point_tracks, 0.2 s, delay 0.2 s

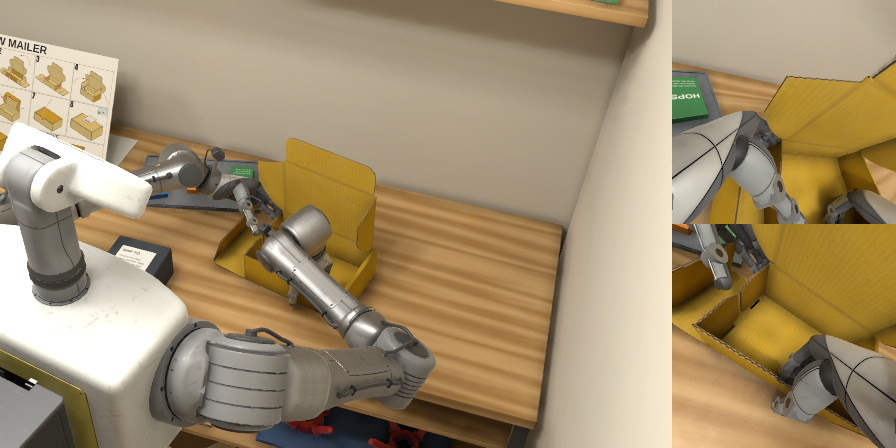R -81 150 1758, -29 86 42, 43 -27 86, 17, tips 16 33 134, 24 66 135, 6 66 134, -12 69 131. L -141 -7 1827, 63 77 -6, -41 27 -87, 104, tips 9 10 133, 26 -110 135, 7 -113 135, -10 -116 130. Base. Camera 2111, 6 -74 -67
0: (312.4, 246.2, 1.708)
1: (292.1, 298.1, 1.743)
2: (300.4, 292.0, 1.774)
3: (0.016, 0.033, 0.134)
4: (0.024, 0.066, 0.135)
5: (0.006, 0.066, 0.134)
6: (-0.012, 0.069, 0.131)
10: (235.2, 177.3, 1.834)
11: (256.0, 227.7, 1.773)
12: (283.1, 212.4, 1.881)
13: (0.009, 0.010, 0.133)
14: (0.026, -0.110, 0.135)
15: (0.007, -0.113, 0.135)
16: (-0.010, -0.116, 0.130)
base: (0.000, 0.000, 0.000)

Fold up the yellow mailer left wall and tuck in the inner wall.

0: (313.2, 254.0, 1.720)
1: (289.3, 307.6, 1.741)
2: (302.7, 298.3, 1.793)
4: (0.028, 0.089, 0.138)
5: (0.007, 0.089, 0.141)
6: (-0.011, 0.070, 0.132)
10: (234.3, 189.0, 1.828)
11: (262.1, 240.6, 1.786)
12: (284.1, 216.4, 1.890)
13: (0.008, 0.010, 0.133)
14: (0.026, -0.112, 0.135)
15: (0.006, -0.113, 0.135)
16: (-0.012, -0.111, 0.132)
